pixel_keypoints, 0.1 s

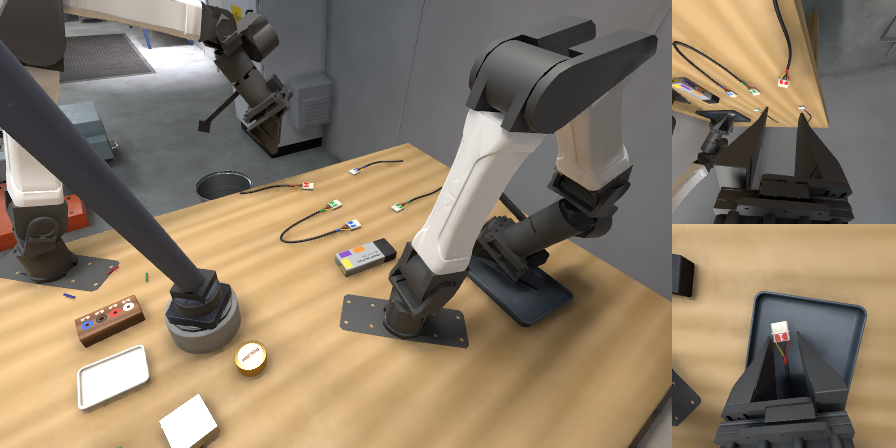R 251 38 669, -40 44 80, 66 -47 58, 33. L -136 -174 743, 54 64 54, 0 -64 77, 40. Camera 464, 6 -76 -64

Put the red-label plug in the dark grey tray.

R677479491622535491634512496 L399311500439372497435389504
